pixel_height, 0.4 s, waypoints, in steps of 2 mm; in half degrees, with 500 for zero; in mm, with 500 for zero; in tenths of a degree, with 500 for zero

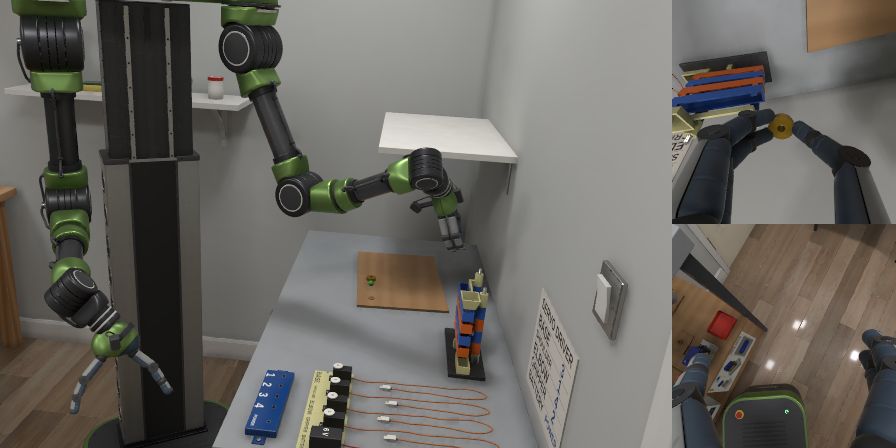R -381 747 1024, 21 87 -45, -90 0 -43, 126, tips 0 -88 137, 12 87 139, -12 87 139. L 325 515 1392, 39 92 4, 30 -16 94, 18, tips 0 17 144, 12 -18 146, -12 -18 146. Base. Camera 1556, 2 33 94, 100 -5 0

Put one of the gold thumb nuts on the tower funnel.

R121399405t500500500i500500500m500500499 L493263527487492547485t500491497i500508497m500508497 B500500500
